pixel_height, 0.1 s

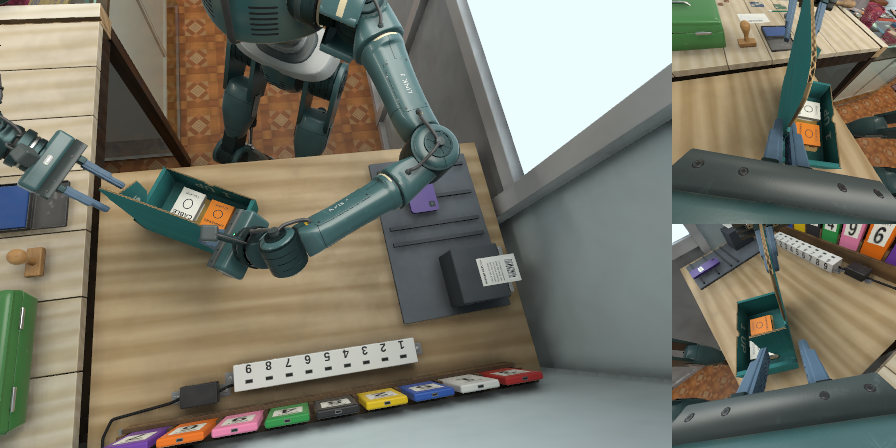R -368 671 268, 70 66 -27, -36 0 -93, 41. L -180 678 191, -72 64 28, 37 1 93, 5. Base. Camera 836, 8 95 31, 100 -9 0

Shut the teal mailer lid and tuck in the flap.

R089185199498503512514 L207236158500500500495 B500500500
